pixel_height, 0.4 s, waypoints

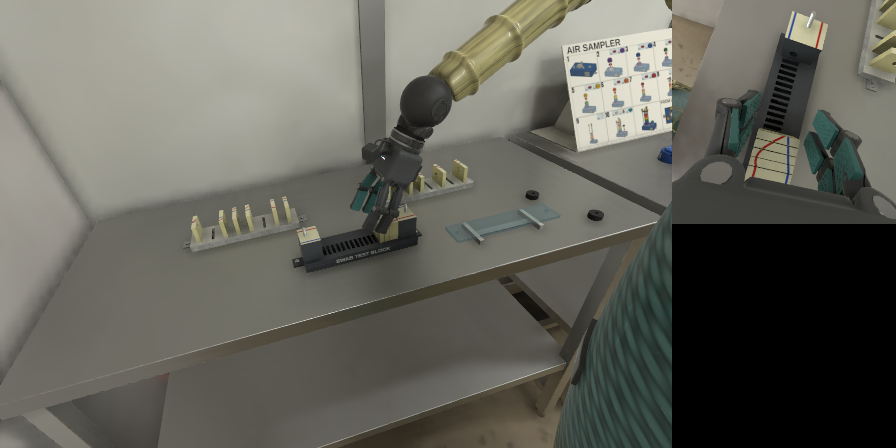R 32 377 567, -46 88 -12, -26 0 97, 66. Base. Camera 457, -5 57 82, 100 10 0

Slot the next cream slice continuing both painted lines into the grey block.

R370203103 B501500500
